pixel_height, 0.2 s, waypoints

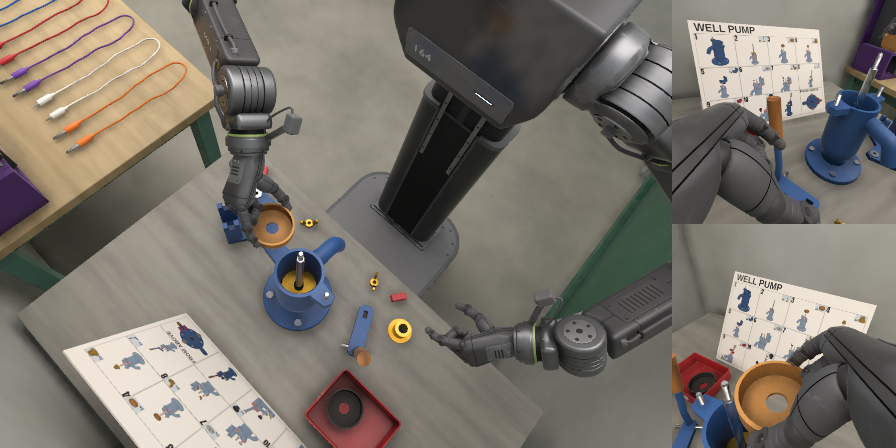R -41 653 269, 49 80 -35, -58 0 -81, 44, tips 13 3 105, 13 80 106, 5 38 52, -9 36 47, -18 35 43. L 257 740 138, -45 67 60, 80 0 60, 40, tips 13 -3 105, 13 -74 106, 6 -37 62, -8 -34 55, -17 -33 50. Base. Camera 962, 9 92 38, 100 -9 0

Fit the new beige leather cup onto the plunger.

R297243314500500500484t501514500i501487501m500500500r500500500l501499501 L431334104500500500495t500497499i500503499m500500499l499500499 B499500499
